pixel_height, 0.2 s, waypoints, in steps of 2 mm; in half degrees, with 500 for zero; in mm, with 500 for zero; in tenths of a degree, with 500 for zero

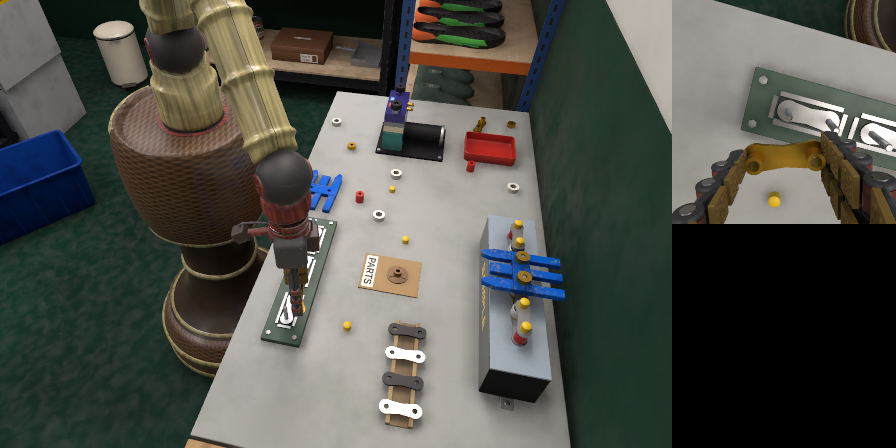R -76 710 514, 0 100 -1, -9 1 100, 62. Base. Camera 1623, 0 72 70, 100 0 0

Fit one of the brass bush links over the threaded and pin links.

R298275459501517500491 B500500500
